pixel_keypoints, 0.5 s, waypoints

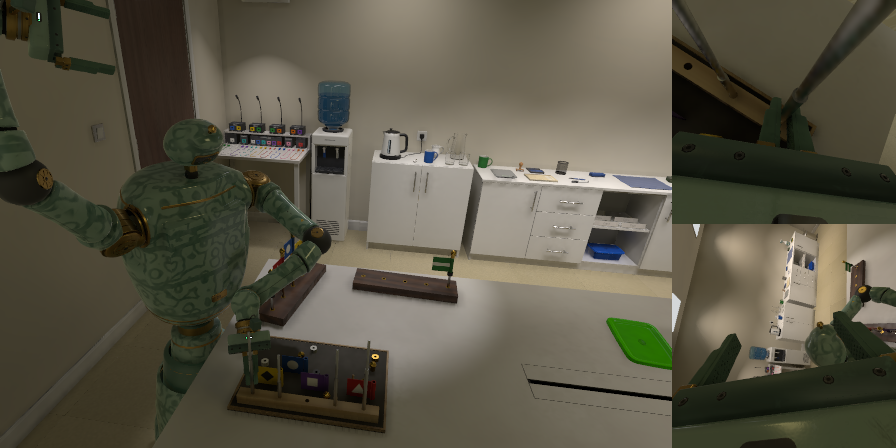R -451 -357 796, 75 -3 66, 16 98 -14, 110. L -222 411 1075, 14 93 -35, -97 6 -22, 9. Base. Camera 901, 3 -92 -40

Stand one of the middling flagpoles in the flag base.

R194199500 L428618520433684523440681524 B500500500
